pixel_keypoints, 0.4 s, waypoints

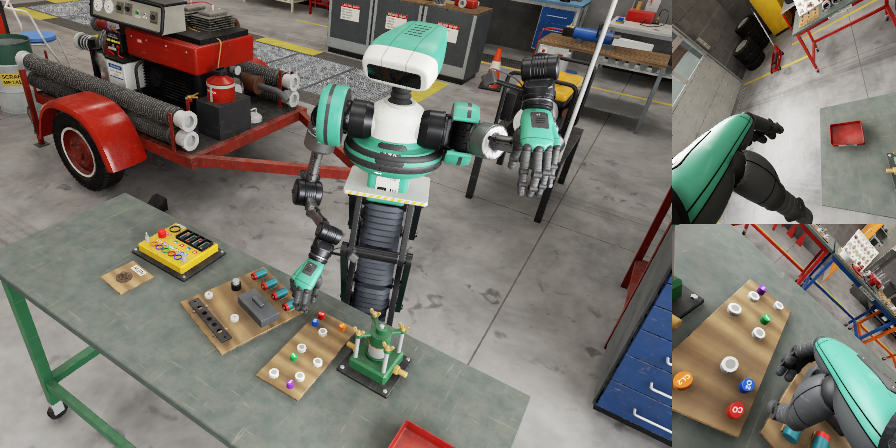R -83 239 1490, -8 83 55, -56 42 -71, 32, tips 15 23 125, 23 70 125, 6 71 125, -10 40 66, -22 39 60. L 377 -99 1033, -7 83 55, 8 -55 83, 96, tips 15 12 123, 21 -106 124, 4 -106 125, -13 -107 122, -28 -104 102. Base. Camera 1103, 7 -83 -55

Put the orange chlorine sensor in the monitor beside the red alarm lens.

R505591495507629497496645493t500499500i500500500m500500500r500500500l500500499 L697346500 B500500500
